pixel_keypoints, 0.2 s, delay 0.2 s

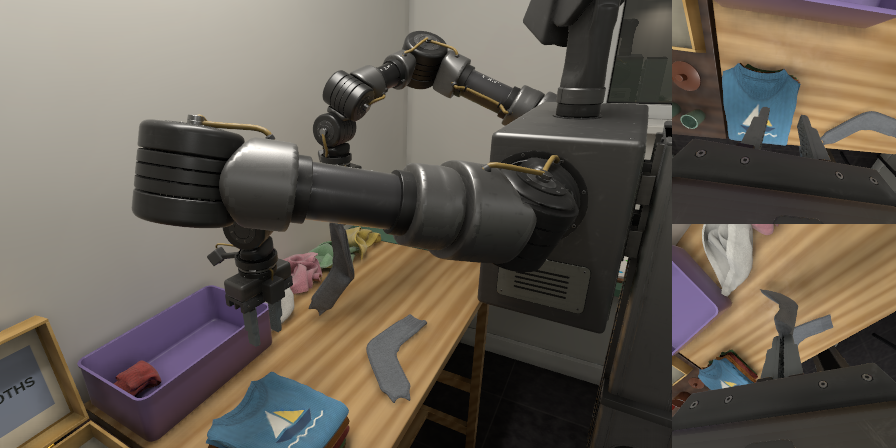R 6 -12 1025, 4 93 37, 82 -24 51, 4. L -125 189 780, 4 93 37, 63 -31 71, 40. Base. Camera 662, -4 -93 -37

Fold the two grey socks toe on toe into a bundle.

R496401487492479487504476488 L422568500 B500500500
